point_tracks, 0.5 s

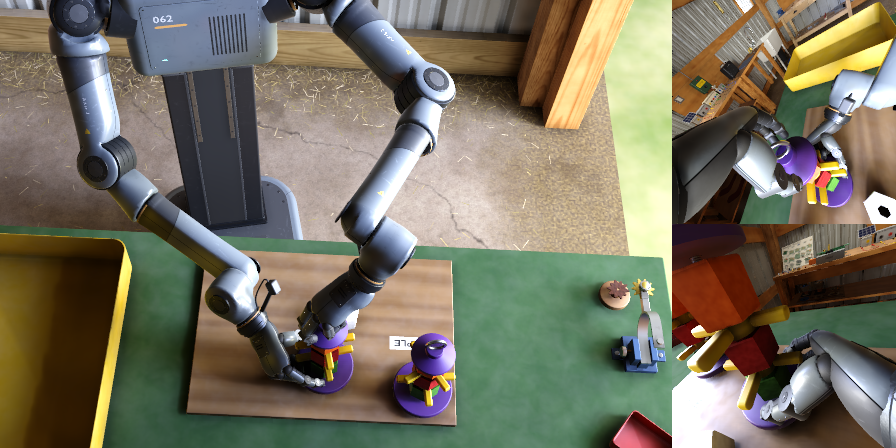R -43 272 1824, 77 27 58, 2 90 -44, 46, tips 20 3 124, 27 87 126, 6 44 73, -13 40 65. L -14 172 1660, -4 51 86, 82 -48 32, 60, tips 17 -10 124, 27 -86 125, 6 -86 124, -13 -41 62. Camera 1750, 3 -50 -86
0: (263.2, 351.0, 1.754)
1: (312.8, 346.4, 1.839)
2: (313.3, 379.0, 1.809)
3: (0.020, 0.003, 0.124)
4: (0.027, 0.087, 0.126)
5: (0.006, 0.044, 0.073)
6: (-0.013, 0.040, 0.065)
10: (329.5, 289.6, 1.557)
11: (345.4, 308.7, 1.673)
12: (308.5, 331.6, 1.647)
13: (0.017, -0.010, 0.124)
14: (0.027, -0.086, 0.125)
15: (0.006, -0.086, 0.124)
16: (-0.013, -0.041, 0.062)

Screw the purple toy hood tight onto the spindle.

0: (262.9, 353.4, 1.760)
1: (311.9, 347.9, 1.846)
2: (312.2, 382.1, 1.817)
3: (0.017, 0.002, 0.124)
4: (0.028, 0.091, 0.125)
10: (330.3, 292.2, 1.557)
11: (353.0, 306.7, 1.677)
12: (302.1, 338.5, 1.642)
13: (0.017, 0.008, 0.124)
14: (0.028, -0.101, 0.125)
15: (0.006, -0.100, 0.125)
16: (-0.013, -0.039, 0.076)
